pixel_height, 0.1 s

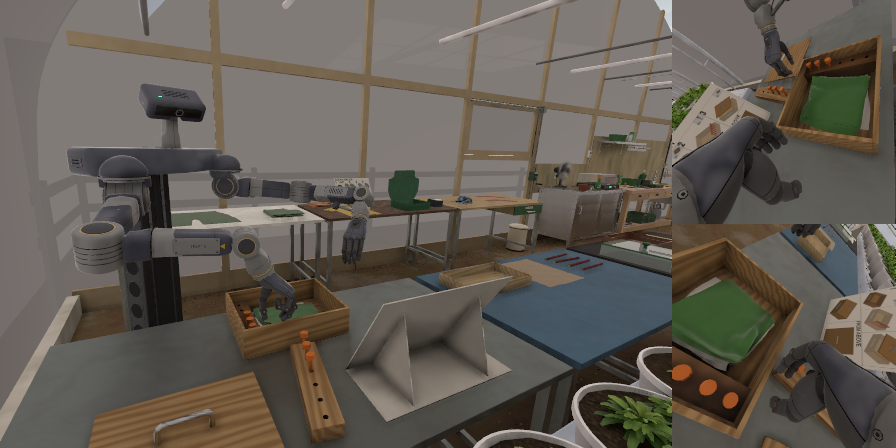R -157 462 842, -16 98 -8, 88 18 43, 35, tips 15 22 124, 24 71 125, 6 72 125, -10 40 63, -21 39 58. L 62 391 1152, -1 100 0, 30 0 95, 58, tips 15 -10 124, 21 -83 125, 4 -84 125, -13 -84 122, -28 -85 109. Base. Camera 589, 1 23 97, 100 -3 0

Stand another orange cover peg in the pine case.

R285322126500500499499t500500500i500501500m500500500r500500502l500500501 L349256199500500500501t500500500i500500500m500500500r500500501l500500500
